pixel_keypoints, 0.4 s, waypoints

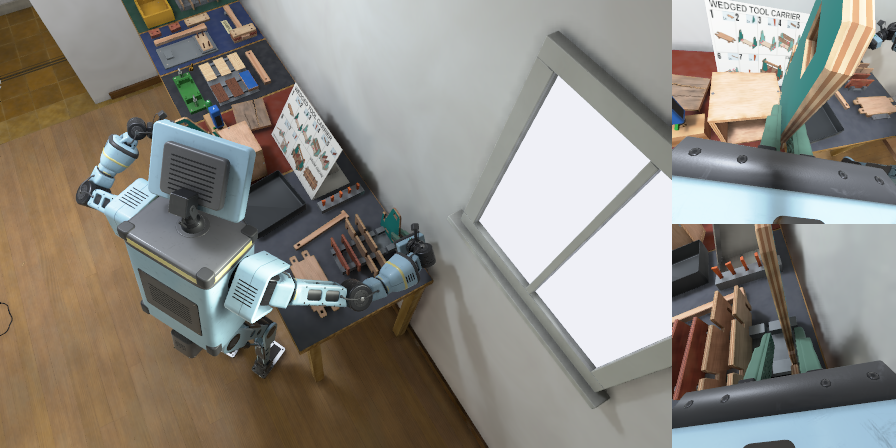R 250 39 1882, -37 -37 85, 89 -39 22, 27. L -565 -335 1844, 87 10 49, 17 86 -48, 9. Base. Camera 1791, 0 -48 -87

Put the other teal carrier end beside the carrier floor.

R571529517552514517562507517 L326364500358375501357370498
